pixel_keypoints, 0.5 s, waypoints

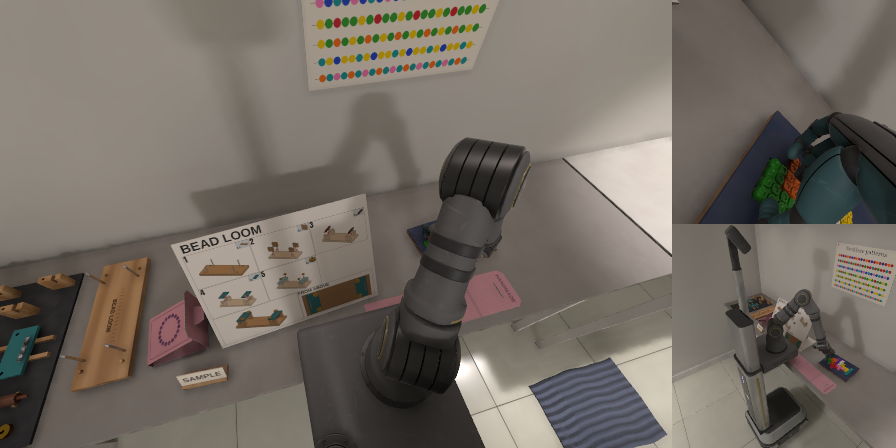R 284 64 810, 0 57 82, -30 -78 54, 27, tips 13 12 91, 13 67 92, 5 36 62. Base. Camera 724, 0 -58 -81

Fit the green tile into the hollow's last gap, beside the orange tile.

R618461384610521384595487412t501478512i500522512m500500500
